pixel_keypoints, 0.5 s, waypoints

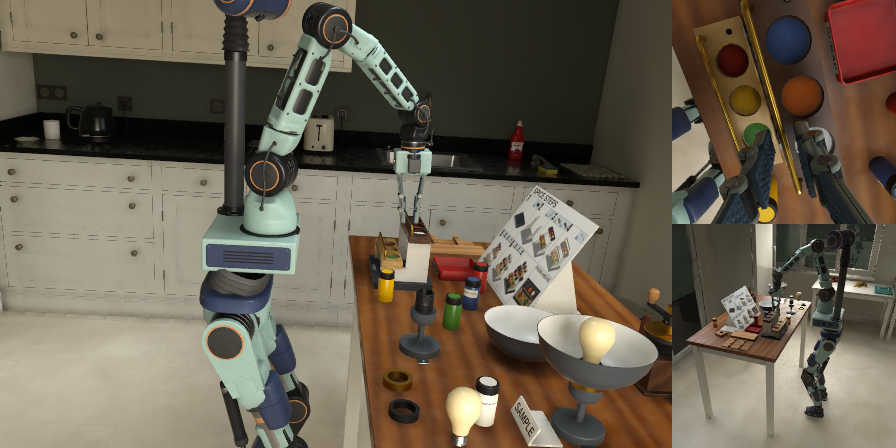R 203 -25 1629, -1 96 29, 100 1 2, 22. Base. Camera 624, 6 -96 -29

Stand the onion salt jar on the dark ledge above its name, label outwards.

R581411457562477458593477458 B500500500
